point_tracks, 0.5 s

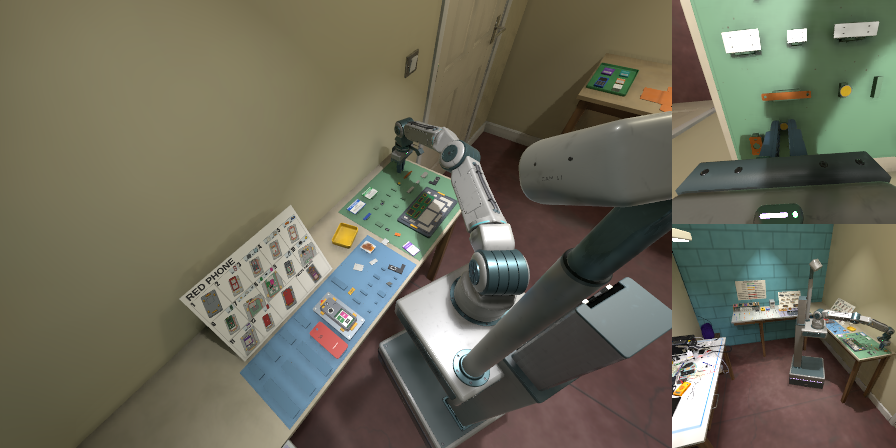R 302 -257 1406, 8 62 78, -65 63 -43, 11. Base. Camera 985, -8 -61 -79
0: (401.7, 147.3, 1.312)
1: (401.2, 166.3, 1.413)
2: (397.5, 170.0, 1.399)
base: (0.000, 0.000, 0.000)

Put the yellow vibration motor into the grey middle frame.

0: (400.9, 141.2, 1.257)
1: (400.3, 161.5, 1.358)
2: (396.6, 165.1, 1.345)
